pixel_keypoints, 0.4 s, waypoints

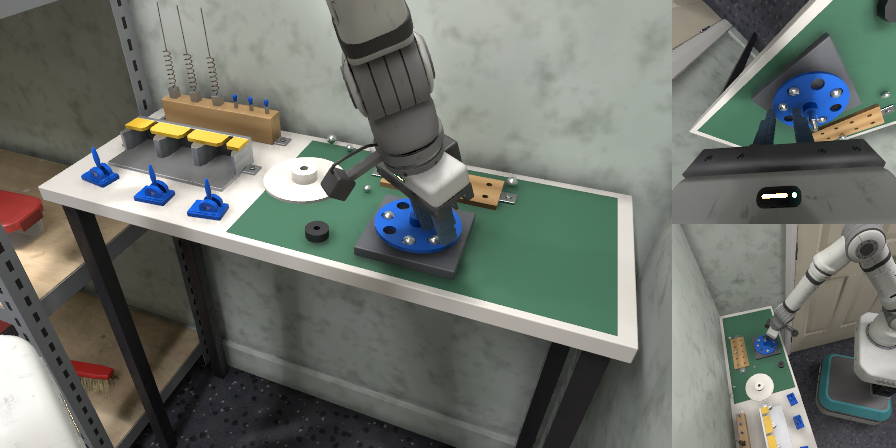R 121 3 631, 34 62 71, -51 -51 69, 24. Camera 1192, -2 -80 -60

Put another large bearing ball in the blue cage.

R604331521637456519613431518
